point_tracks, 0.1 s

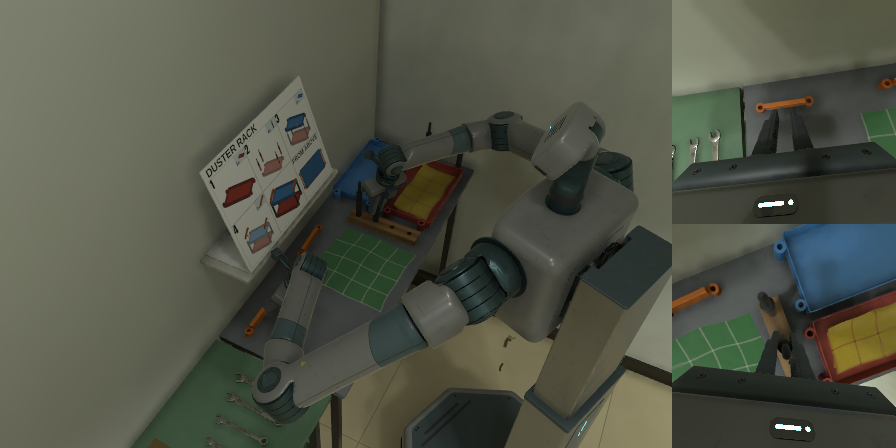R 127 -49 1986, -13 52 85, 84 -39 37, 19. L -179 219 1710, -45 42 79, 47 -64 61, 20. Base. Camera 1474, -1 -69 -72
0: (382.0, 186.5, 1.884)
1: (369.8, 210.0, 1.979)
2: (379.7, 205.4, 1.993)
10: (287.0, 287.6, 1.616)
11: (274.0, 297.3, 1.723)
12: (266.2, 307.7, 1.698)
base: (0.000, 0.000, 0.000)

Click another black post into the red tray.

0: (383.5, 176.0, 1.859)
1: (373.6, 199.1, 1.957)
2: (379.0, 196.8, 1.965)
